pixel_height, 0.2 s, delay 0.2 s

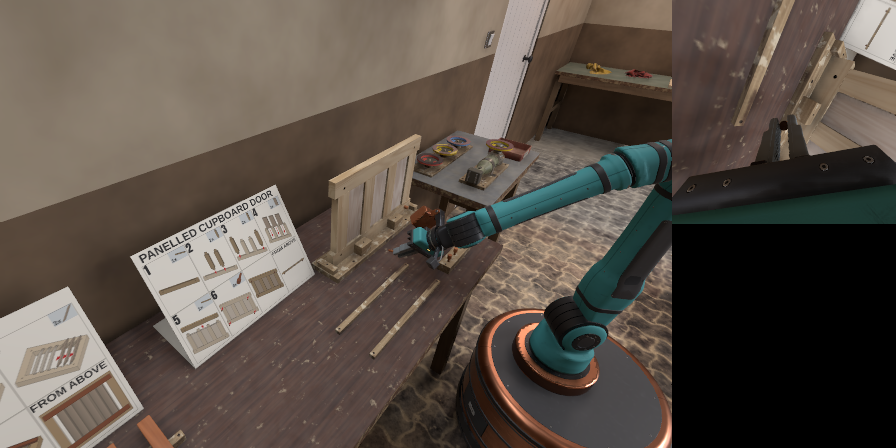R 216 701 845, -65 67 36, -76 -63 -18, 12. Base. Camera 774, 2 58 82, 100 -3 0

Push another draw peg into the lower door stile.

R380257067545471511489 B500500500
